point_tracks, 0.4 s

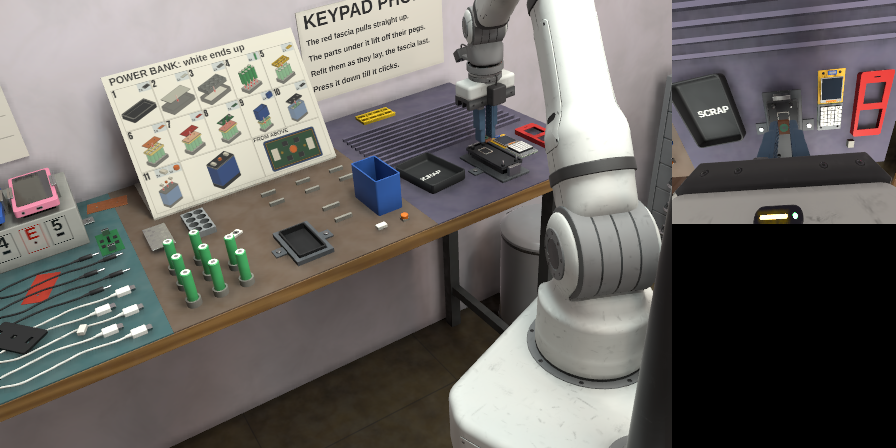R 305 -185 1322, 13 83 54, 88 -34 32, 15. Base. Camera 648, -12 -84 -53
0: (484.0, 76.5, 1.258)
1: (477.4, 135.2, 1.316)
2: (491.3, 130.1, 1.328)
base: (0.000, 0.000, 0.000)

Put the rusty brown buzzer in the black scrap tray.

0: (461.5, 78.9, 1.245)
1: (455.8, 137.2, 1.307)
2: (470.4, 133.8, 1.311)
